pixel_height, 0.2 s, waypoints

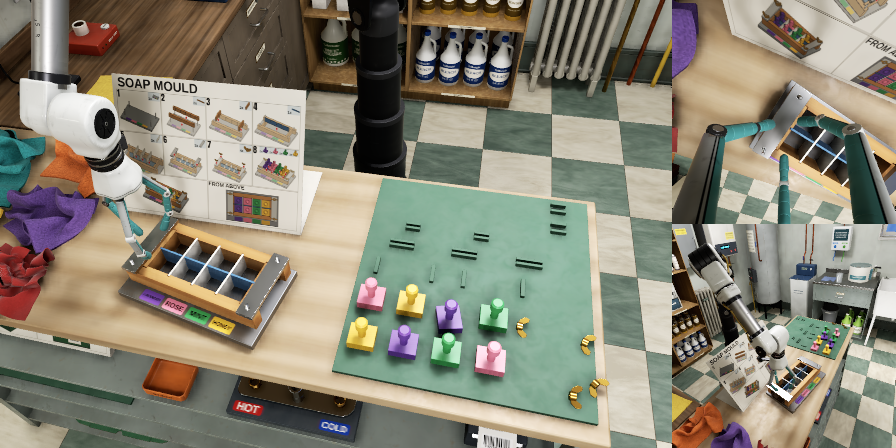R -421 820 682, 1 100 2, 93 0 -37, 54, tips 0 -22 200, 26 15 200, -41 24 200. Base. Camera 914, -5 76 64, 100 6 0

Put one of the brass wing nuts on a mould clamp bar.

R159233119499465499490t500504499i492496498m503498500 B500500500
